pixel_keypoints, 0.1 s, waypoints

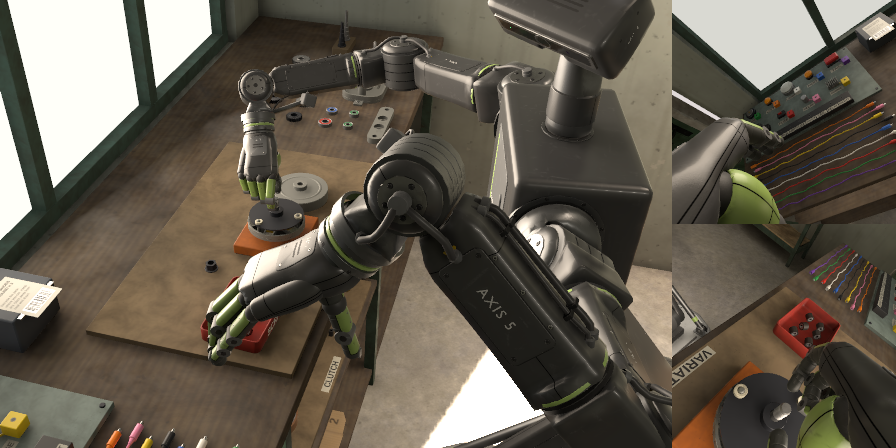R -117 -43 1522, 15 81 57, -6 59 -81, 23, tips 16 20 106, 17 74 108, 6 43 74, -10 40 66, -22 39 59. L -44 109 725, -1 80 59, 99 8 -9, 96, tips 15 12 123, 21 -106 124, 4 -106 125, -13 -107 122, -28 -104 102. Base. Camera 976, 1 -81 -59

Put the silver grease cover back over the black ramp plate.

R428369498442440497440457501t500499500i500501500m500500500r500500499l500500499 L450520501514681501392664501 B500500500
